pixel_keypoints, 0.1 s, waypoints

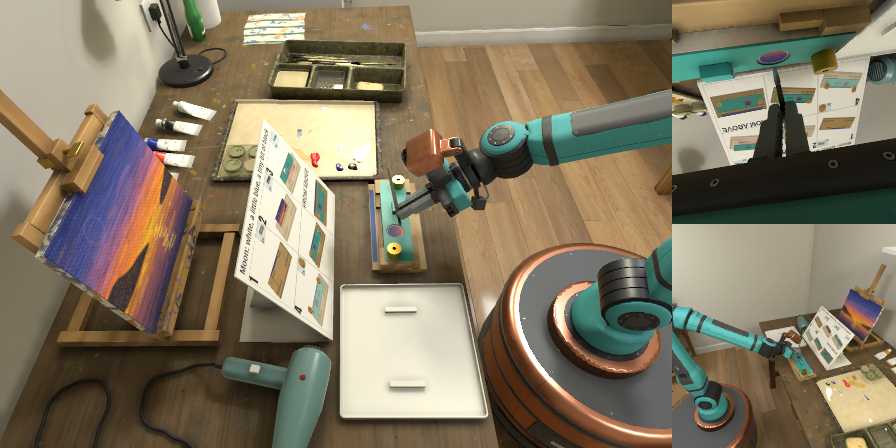R 133 -27 873, -83 49 27, 25 75 -61, 6. Base. Camera 763, -4 -62 -78

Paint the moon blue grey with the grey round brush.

R614436498559477497562488501 B501499500
